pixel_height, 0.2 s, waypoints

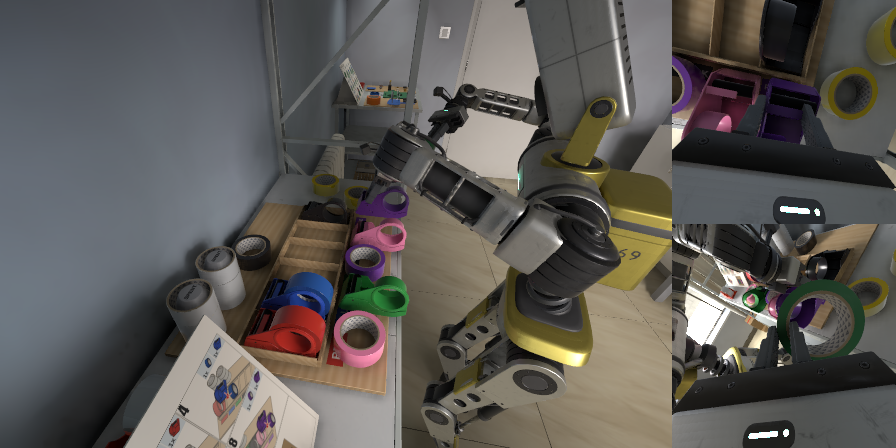R 304 346 923, -61 46 -64, -51 38 77, 17. L 112 481 807, -37 93 6, 17 1 98, 49. Base. Camera 605, 0 59 80, 100 -1 0

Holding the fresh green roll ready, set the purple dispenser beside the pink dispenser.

R431138260500500500483 L370197115500500500481 B500500500
